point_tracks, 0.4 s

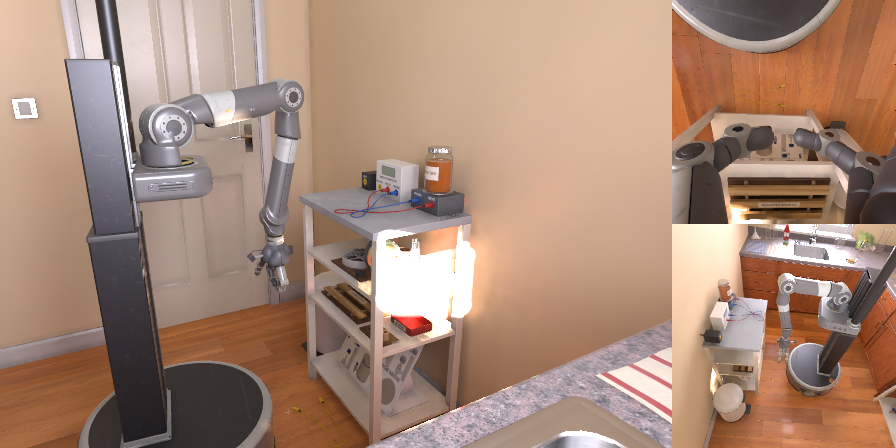R -215 229 1660, -1 94 34, -47 -30 83, 20, tips 0 -23 158, 30 125 157, 0 21 160, -30 125 157. Base. Camera 1292, -1 -95 -30
0: (274.7, 255.8, 1.620)
1: (277.9, 288.5, 1.644)
2: (273.8, 283.9, 1.677)
3: (0.000, -0.023, 0.158)
4: (0.030, 0.125, 0.157)
5: (0.000, 0.021, 0.160)
6: (-0.030, 0.125, 0.157)
base: (0.000, 0.000, 0.000)

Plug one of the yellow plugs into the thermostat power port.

0: (275.3, 265.0, 1.630)
1: (278.4, 297.4, 1.654)
2: (274.4, 292.6, 1.688)
5: (0.000, 0.020, 0.160)
